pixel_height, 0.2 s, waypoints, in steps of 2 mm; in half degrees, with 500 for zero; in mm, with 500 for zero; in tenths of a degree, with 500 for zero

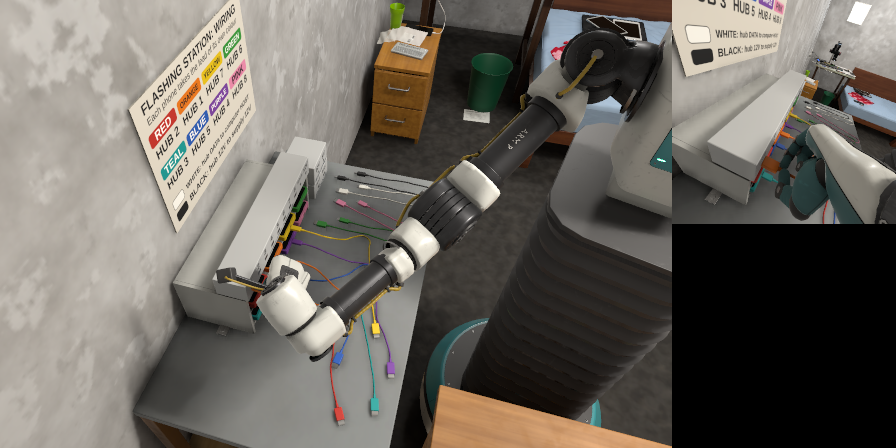R -133 822 529, -35 93 14, 24 -6 97, 0, tips 16 37 107, 19 51 109, 6 46 63, -10 44 55, -22 42 50. Base. Camera 1768, 0 76 65, 100 0 0

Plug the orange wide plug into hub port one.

R266288473500500501500t501506497i501494497m500500500r500500500l500500500 B500500500
